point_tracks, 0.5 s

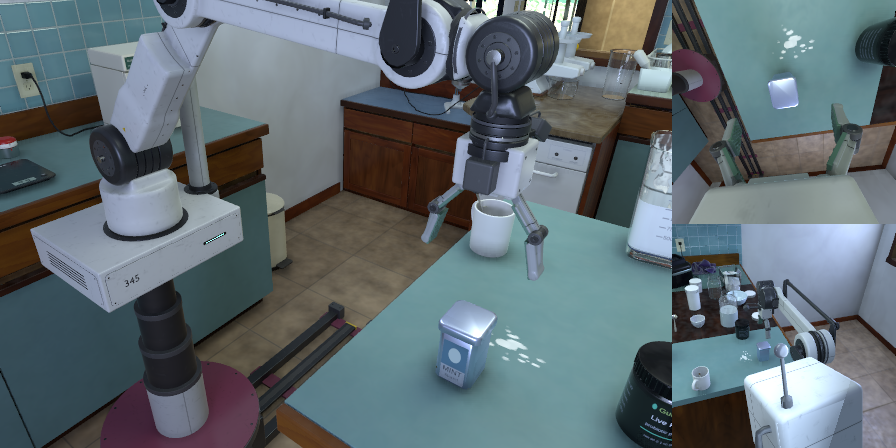R 182 41 625, 0 88 48, 79 29 -54, 120. Camera 1516, 0 -88 -48
0: (492.3, 167.0, 0.567)
1: (428.9, 237.8, 0.662)
2: (533.2, 274.2, 0.587)

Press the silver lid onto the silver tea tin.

done
